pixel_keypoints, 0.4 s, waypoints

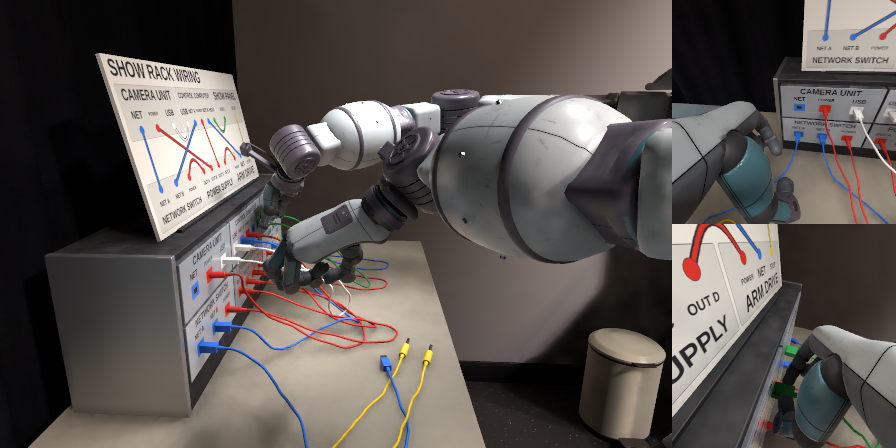R -170 5 1116, -37 87 31, 14 -28 95, 6, tips 23 39 133, 27 74 136, 9 56 78. L -37 93 696, -15 74 66, 94 -9 33, 21, tips 24 -29 133, 25 -87 135, 9 -54 92. Base. Camera 1275, -1 -96 -26

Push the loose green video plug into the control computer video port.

R443436501425504504428500498t505525487i506475483m500500500 L483506501487589502458595500t501499500i500499500m500500500 B500500500
